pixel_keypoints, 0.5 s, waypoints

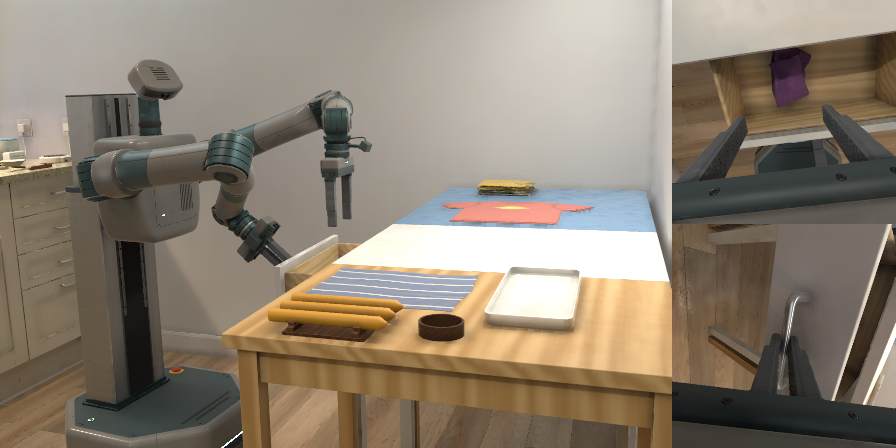R -107 133 1975, 74 66 -15, 58 -73 -36, 12. L 11 -15 1967, 4 98 18, -34 18 -92, 105. Base. Camera 1183, -3 -98 -18

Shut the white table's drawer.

R468531478499580477503572479 L507405518501475519516466518 B500500500
